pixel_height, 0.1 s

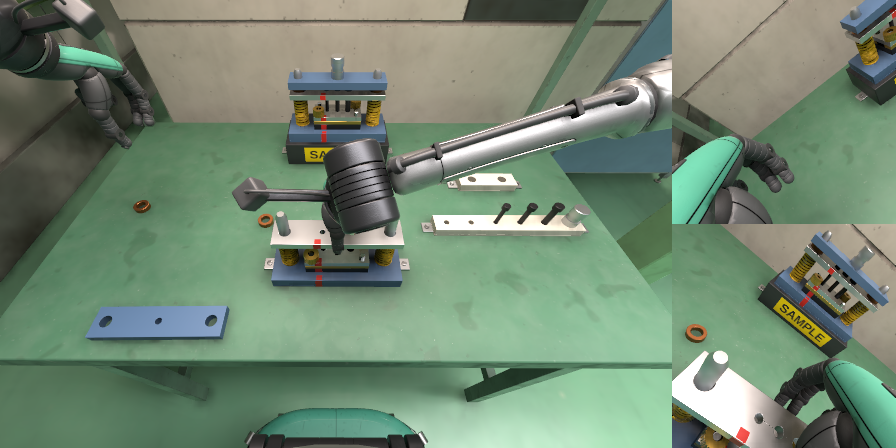R 2 360 274, -1 100 0, -2 0 100, 48, tips 16 14 125, 24 77 126, 6 77 125, -10 43 56, -22 42 51. L -319 252 394, 0 100 -1, 0 -1 -100, 45, tips 15 -16 124, 24 -77 125, 6 -77 126, -10 -40 66, -21 -40 59. Base. Head 0 44. Camera 468, 0 78 62, 100 0 0

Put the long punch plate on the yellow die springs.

R337228111500500500503t500499500i500503500m500503500r500500500l500500500 L129148171500500500499t500500500m500500500r500500500l500500500 B500500500
